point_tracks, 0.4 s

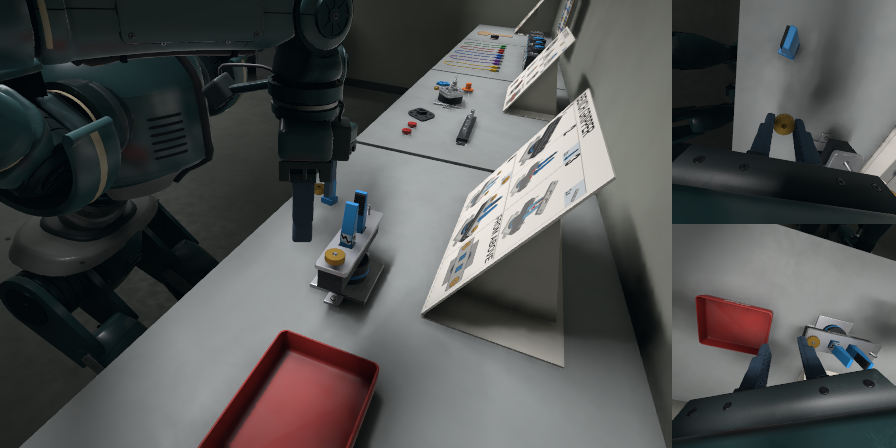R -38 -6 464, -7 85 53, -8 -53 84, 38. L -31 -66 745, -6 85 53, 92 25 -29, 26. Base. Camera 428, 7 -84 -54
0: (304.0, 111.7, 0.401)
1: (301.4, 232.3, 0.440)
2: (300.9, 205.1, 0.489)
10: (320.9, 120.3, 0.681)
11: (329.8, 188.7, 0.738)
12: (306.3, 183.0, 0.752)
base: (0.000, 0.000, 0.000)

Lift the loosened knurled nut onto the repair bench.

0: (322.2, 113.7, 0.424)
1: (298.6, 222.7, 0.470)
2: (334.8, 206.7, 0.506)
10: (302.9, 144.2, 0.734)
11: (305.9, 204.9, 0.794)
12: (297.1, 201.9, 0.802)
